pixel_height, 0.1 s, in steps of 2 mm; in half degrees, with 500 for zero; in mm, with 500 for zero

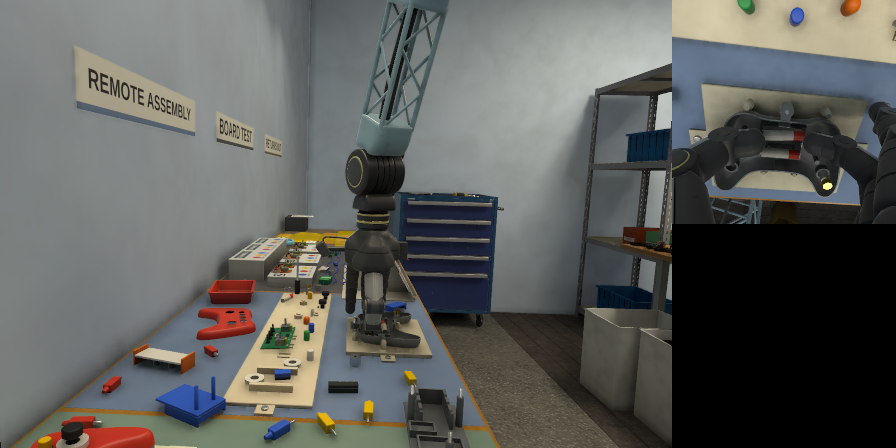R 69 272 799, 0 100 2, -2 -2 100, 36, tips 0 -30 157, 30 96 176, 0 29 160, -30 95 176. Camera 1103, 0 11 99, 100 -3 0

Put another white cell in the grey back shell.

R368321415501500500485t500503499i500500500m500497499r500500501
